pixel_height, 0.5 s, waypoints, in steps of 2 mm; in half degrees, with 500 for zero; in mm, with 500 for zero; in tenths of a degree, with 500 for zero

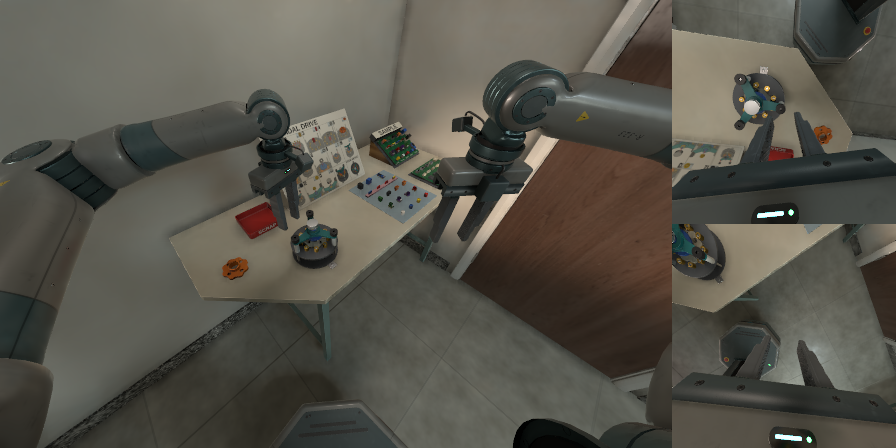R 237 345 319, 0 100 0, 100 0 7, 50. L -123 402 425, 0 100 0, -51 0 -86, 38. Base. Camera 1352, 0 70 71, 100 0 0

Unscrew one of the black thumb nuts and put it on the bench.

R448233504 L290220472500511499500 B500500500
